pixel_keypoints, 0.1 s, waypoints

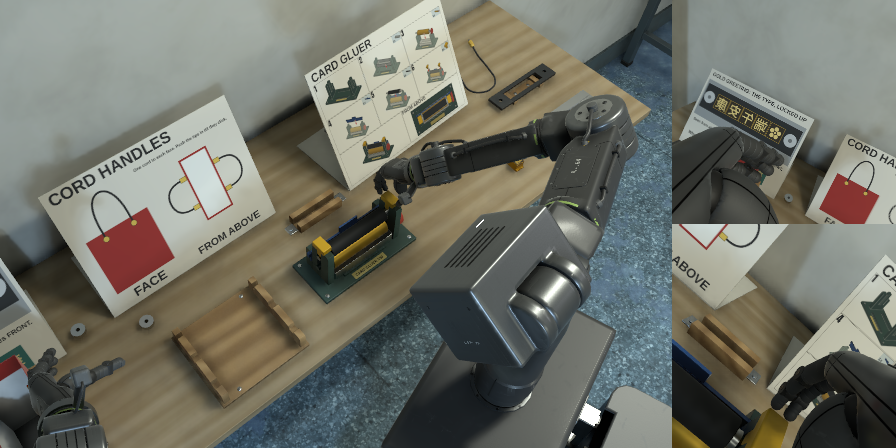R 115 -61 1462, -3 58 81, -65 -63 43, 36, tips 12 15 104, 21 63 106, 5 63 106, -8 35 47, -18 35 43. L -333 179 913, 22 -32 92, 97 4 -22, 81, tips 13 10 103, 18 -89 104, 3 -89 105, -11 -90 102, -24 -88 86. Base. Camera 1303, 0 -57 -82

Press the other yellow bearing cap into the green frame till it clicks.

R573391476570463478547428479t500491500i499510500m500509500r500499503l501498502 L190780500282708500215698500 B500501500
